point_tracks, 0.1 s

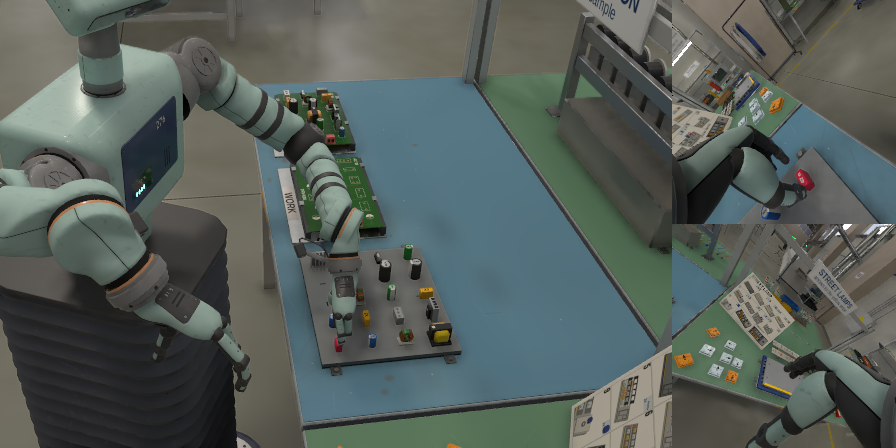R -148 155 816, -4 80 60, 96 19 -19, 81, tips 13 -10 103, 18 89 104, 3 90 105. L 6 200 1394, -5 80 60, -17 -60 78, 19, tips 13 -17 105, 13 -62 105, 5 -36 63. Base. Camera 1040, 4 -80 -60
0: (191.0, 282.1, 0.744)
1: (156.9, 354.3, 0.826)
2: (242.5, 375.5, 0.806)
3: (0.013, -0.010, 0.103)
4: (0.018, 0.089, 0.104)
5: (0.003, 0.090, 0.105)
10: (341.7, 282.4, 1.321)
11: (336.2, 323.3, 1.409)
12: (339.9, 338.2, 1.379)
13: (0.013, -0.017, 0.105)
14: (0.013, -0.062, 0.105)
15: (0.005, -0.036, 0.063)
base: (0.000, 0.000, 0.000)

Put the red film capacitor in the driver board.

0: (191.1, 281.1, 0.745)
1: (157.0, 353.4, 0.826)
2: (242.6, 374.6, 0.807)
10: (341.2, 284.4, 1.324)
11: (336.0, 325.2, 1.411)
12: (339.8, 340.2, 1.380)
15: (0.005, -0.036, 0.062)
